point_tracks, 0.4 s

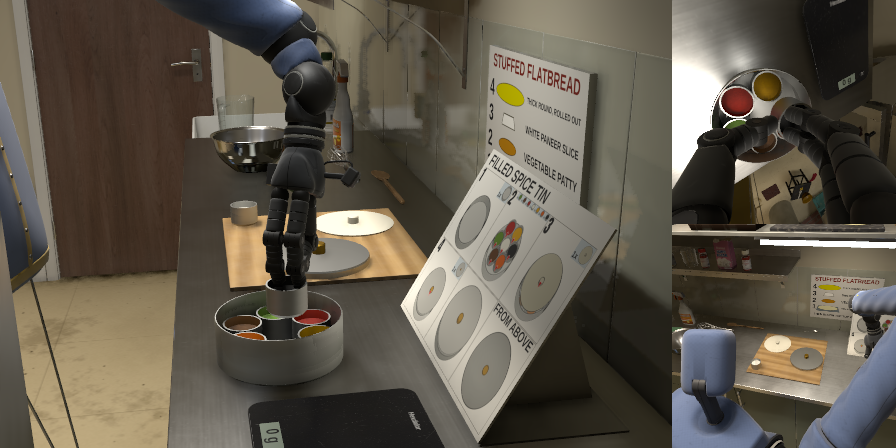R -63 69 1180, -9 99 -5, -27 -7 -96, 6, tips 0 -19 176, 15 10 178, -15 10 178. Base. Camera 560, -1 -95 -30
0: (298.7, 187.3, 1.186)
1: (293.7, 271.5, 1.193)
2: (287.8, 271.2, 1.168)
3: (0.000, -0.019, 0.176)
4: (0.015, 0.010, 0.178)
5: (-0.015, 0.010, 0.178)
base: (0.000, 0.000, 0.000)

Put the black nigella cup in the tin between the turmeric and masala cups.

0: (285.9, 200.5, 1.167)
1: (284.9, 286.3, 1.169)
2: (282.8, 286.5, 1.150)
3: (0.000, -0.008, 0.172)
4: (0.015, 0.002, 0.174)
5: (-0.015, 0.003, 0.174)
